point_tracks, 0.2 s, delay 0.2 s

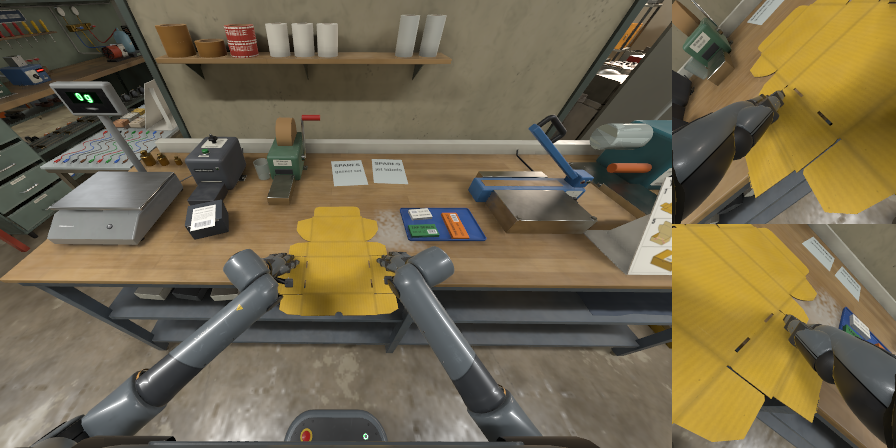R 182 180 683, 1 79 62, -8 -62 78, 26, tips 58 103 74, 33 140 100, 6 152 102, -22 144 97. L -169 185 681, -1 78 62, -8 62 -78, 29, tips 58 -103 74, 33 -143 96, 6 -153 101, -22 -144 97. Base. Head 0 46. Camera 1481, 0 -70 -72
0: (401.4, 254.7, 0.609)
1: (397.0, 288.6, 0.665)
2: (392.5, 276.0, 0.702)
3: (0.058, 0.103, 0.074)
4: (0.033, 0.140, 0.100)
5: (0.006, 0.152, 0.102)
6: (-0.022, 0.144, 0.097)
10: (272.9, 256.7, 0.606)
11: (277.2, 290.7, 0.662)
12: (281.6, 277.3, 0.700)
13: (0.058, -0.103, 0.074)
14: (0.033, -0.143, 0.096)
15: (0.006, -0.153, 0.101)
16: (-0.022, -0.144, 0.097)
base: (0.000, 0.000, 0.000)
head: (0.001, 0.800)

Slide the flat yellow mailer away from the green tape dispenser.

0: (403.3, 249.6, 0.593)
1: (398.7, 284.9, 0.648)
2: (394.1, 272.7, 0.684)
4: (0.033, 0.141, 0.098)
5: (0.006, 0.150, 0.105)
10: (271.3, 251.2, 0.590)
11: (275.7, 286.4, 0.646)
12: (280.2, 273.4, 0.683)
15: (0.006, -0.150, 0.105)
16: (-0.022, -0.143, 0.098)
